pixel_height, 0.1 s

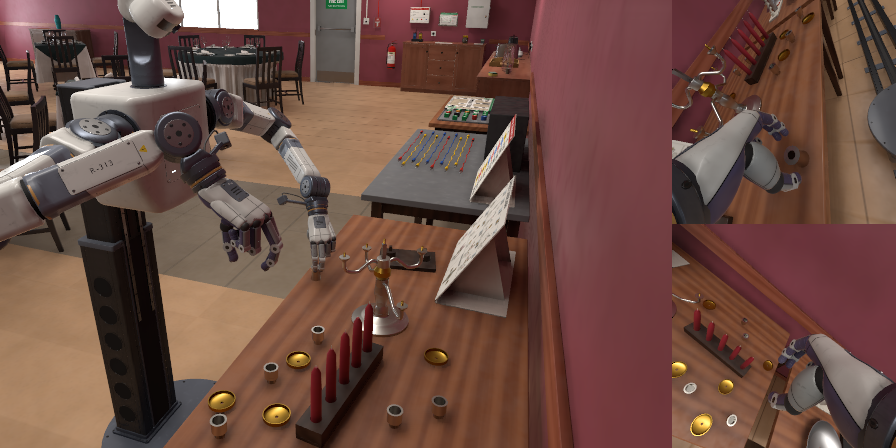R -136 393 758, 0 100 0, 95 0 -31, 47, tips 15 16 125, 24 78 125, 6 78 126, -10 41 66, -21 39 60. L -48 711 1347, 0 100 0, -20 0 98, 60, tips 15 -9 124, 24 -84 125, 7 -85 125, -10 -41 66, -22 -39 59. Base. Camera 769, 1 40 92, 100 -2 0

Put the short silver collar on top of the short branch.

R249256375500500500501t500500500m500500500r500500500l500500499 L315262053500500500499t500500500i500500500m500500500r500500500l500500500 B500500500
